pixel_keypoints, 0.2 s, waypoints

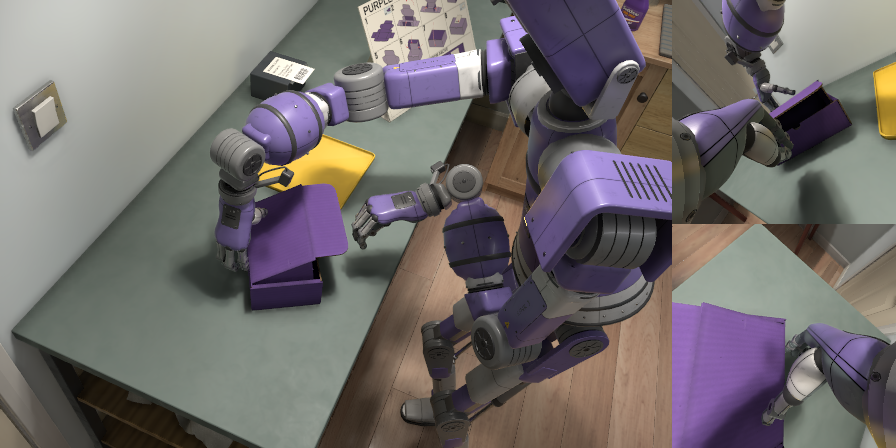R -161 29 1151, 12 21 97, -35 92 -16, 96, tips 15 -9 124, 21 103 125, 4 103 125, -12 104 122. L 53 21 1187, -49 64 59, 85 18 50, 0, tips 14 -44 123, 22 -54 125, 4 -52 124, -12 -51 122. Base. Camera 994, 8 -66 -75

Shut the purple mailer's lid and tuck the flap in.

R398504497426479497405564500t500499500i500499500m500499500r500499500 L558453499530516499521513499t500498499i500502500m500500500r500500500 B500500500
